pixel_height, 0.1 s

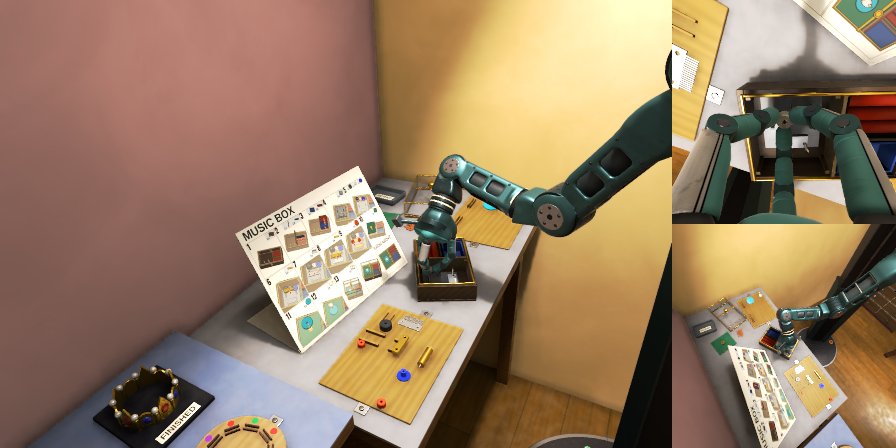R 163 670 953, -14 99 1, 60 7 80, 12, tips 0 -14 152, 13 8 152, -12 7 151. Base. Camera 734, -5 48 87, 99 10 0

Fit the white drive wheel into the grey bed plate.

R428267052500498500488t500505498i494496497m505497497 B500500500
